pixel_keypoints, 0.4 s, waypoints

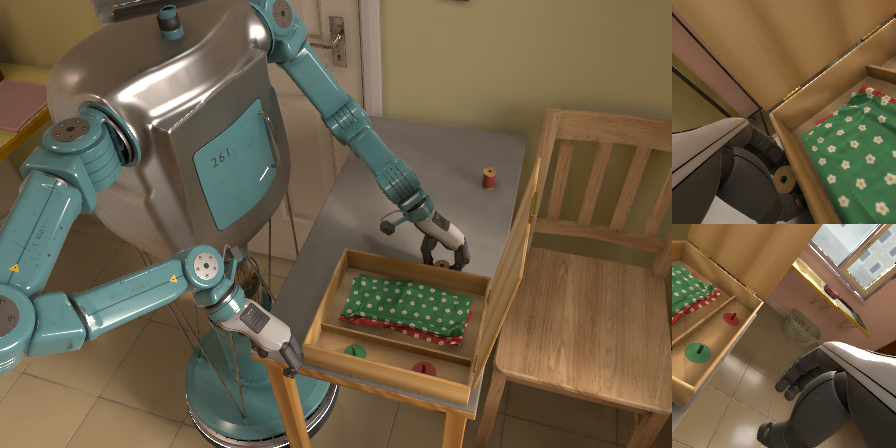R -101 227 985, 8 70 71, 86 32 -40, 40, tips 15 19 125, 21 74 125, 4 75 126. L 224 94 1230, 4 77 63, -95 -16 25, 24, tips 15 -26 124, 22 -65 126, 4 -65 125. Base. Camera 993, -7 -70 -71

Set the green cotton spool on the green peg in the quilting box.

R428637500427689499454709501t500500500i500500500m500500500 L610489492598554491612558494t501490498i499508498m500502500 B500500500
